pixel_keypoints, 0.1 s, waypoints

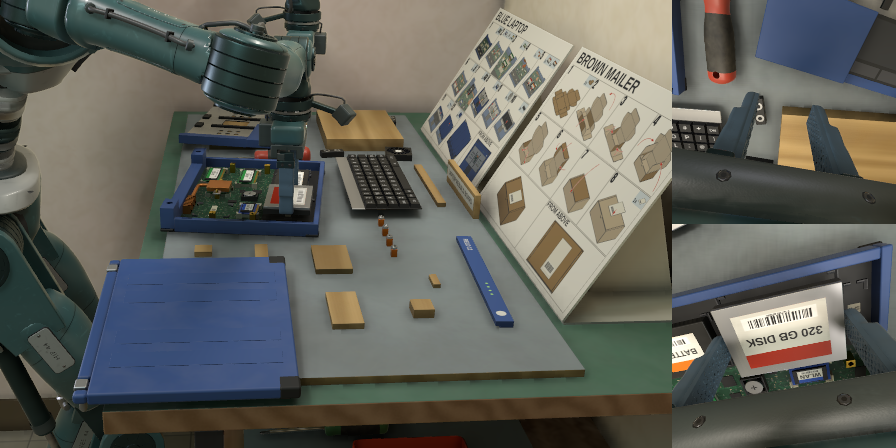R -72 -48 1343, -3 93 38, -2 38 -93, 99. L -66 -243 1632, -3 93 37, 4 -37 93, 44. Base. Camera 506, 3 -93 -37

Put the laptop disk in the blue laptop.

R453344501455439496449476505 L465208500465299500463311500 B500500500
